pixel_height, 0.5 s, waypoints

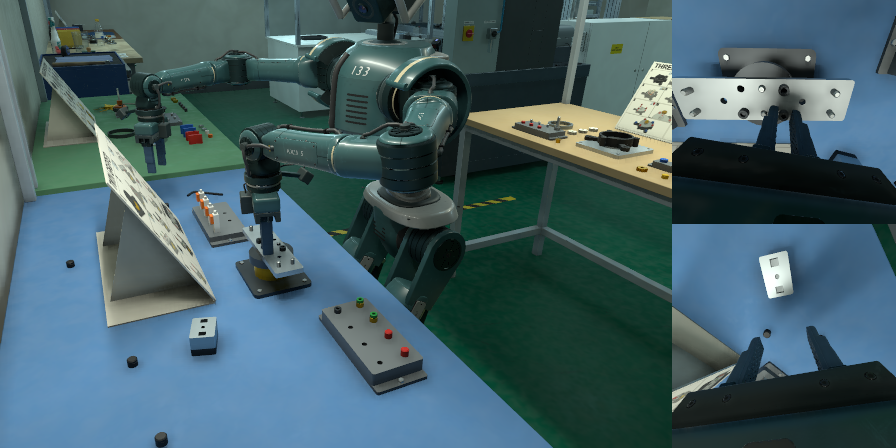R -478 450 1357, 0 100 -1, 9 1 100, 58. L -132 471 925, 0 100 0, 22 0 -97, 17. Base. Camera 556, 0 42 91, 100 -1 0

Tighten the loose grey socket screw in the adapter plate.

R156164107 L266245085499378500500 B500500500
